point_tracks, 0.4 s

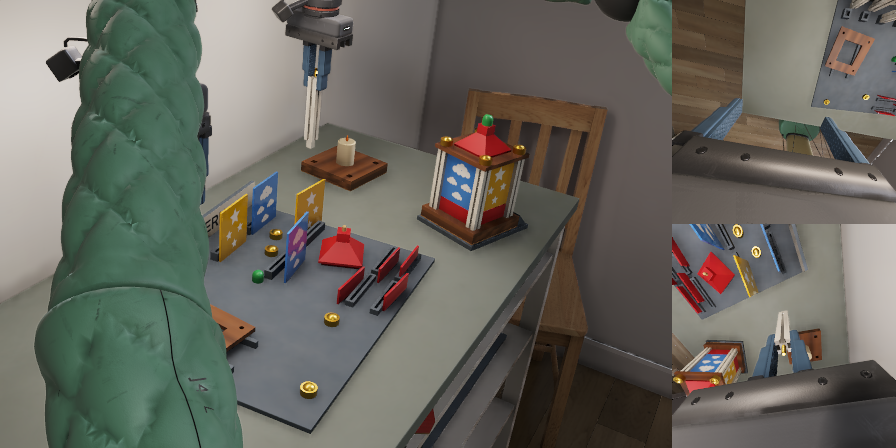R -37 -254 1398, -8 87 48, -81 -34 47, 18. L -175 -11 753, -8 87 48, 52 -38 77, 110. Base. Camera 709, 8 -87 -48
0: (319.3, 12.4, 1.340)
1: (323.0, 82.7, 1.389)
2: (306.0, 77.4, 1.407)
10: (148.2, 92.4, 0.695)
11: (196.8, 188.5, 0.803)
12: (101.4, 238.2, 0.703)
base: (0.000, 0.000, 0.000)

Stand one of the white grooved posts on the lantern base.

0: (332.9, 6.6, 1.433)
1: (332.0, 71.5, 1.486)
2: (323.6, 68.8, 1.496)
10: (148.3, 92.3, 0.695)
11: (196.8, 188.6, 0.803)
12: (101.4, 238.1, 0.703)
